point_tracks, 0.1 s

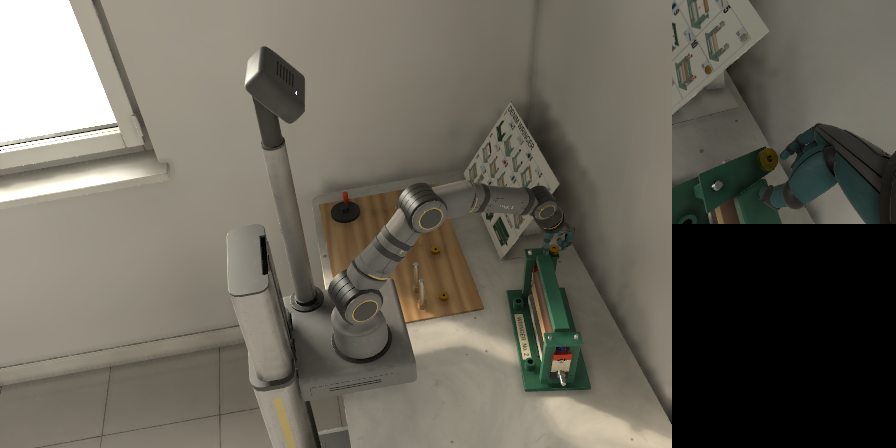R 564 65 1814, -4 78 63, 92 -22 32, 26, tips 13 12 104, 12 66 105, 5 36 62. Base. Camera 2283, -12 -73 -67
0: (565.6, 211.5, 1.738)
1: (546.9, 250.3, 1.806)
2: (561.6, 246.1, 1.821)
3: (0.013, 0.012, 0.104)
4: (0.012, 0.066, 0.105)
5: (0.005, 0.036, 0.062)
base: (0.000, 0.000, 0.000)

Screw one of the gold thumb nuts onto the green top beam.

0: (558.6, 209.9, 1.745)
1: (545.8, 247.4, 1.821)
2: (561.1, 241.7, 1.830)
4: (0.013, 0.066, 0.105)
5: (0.005, 0.037, 0.061)
